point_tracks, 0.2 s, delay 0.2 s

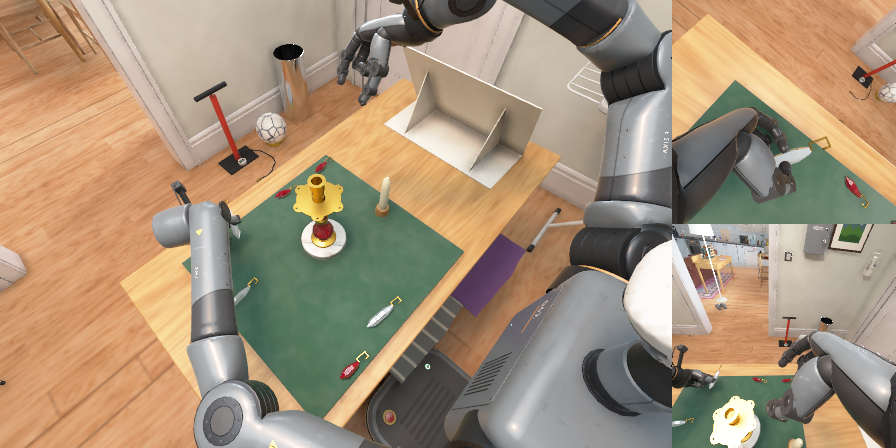R 34 -242 557, -38 69 61, -40 -72 56, 33, tips 17 13 123, 27 80 125, 6 44 75, -13 40 67. L -263 4 820, 58 -20 79, 63 -50 -59, 5, tips 17 -28 108, 25 -56 109, 6 -44 65, -13 -42 58. Camera 762, -3 -54 -84
0: (387.5, 10.0, 0.483)
1: (361.2, 92.7, 0.542)
2: (348.0, 78.3, 0.571)
3: (0.017, 0.013, 0.123)
4: (0.027, 0.080, 0.125)
5: (0.006, 0.044, 0.075)
6: (-0.013, 0.040, 0.067)
10: (190.0, 235.3, 0.725)
11: (235.8, 222.0, 0.812)
12: (231.5, 226.8, 0.827)
13: (0.017, -0.028, 0.108)
14: (0.025, -0.056, 0.109)
15: (0.006, -0.044, 0.065)
16: (-0.013, -0.042, 0.058)

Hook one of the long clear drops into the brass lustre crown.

0: (387.7, 10.2, 0.483)
1: (361.4, 92.9, 0.542)
2: (348.2, 78.5, 0.571)
3: (0.017, 0.012, 0.123)
4: (0.026, 0.080, 0.125)
5: (0.006, 0.044, 0.074)
6: (-0.013, 0.040, 0.066)
10: (224.8, 226.0, 0.747)
11: (267.2, 201.2, 0.799)
12: (263.6, 201.0, 0.815)
13: (0.018, -0.031, 0.106)
14: (0.025, -0.052, 0.107)
